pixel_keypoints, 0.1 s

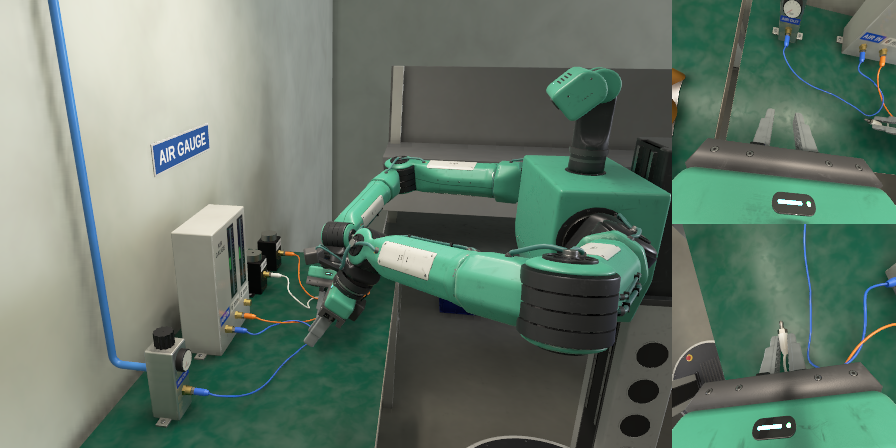R -30 231 1264, -18 97 -18, -94 -12 31, 12. L -42 207 968, -53 76 38, 17 -34 93, 28. Camera 734, 1 -94 -34

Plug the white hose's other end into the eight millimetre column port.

R493561511482631516476628516 L510594500
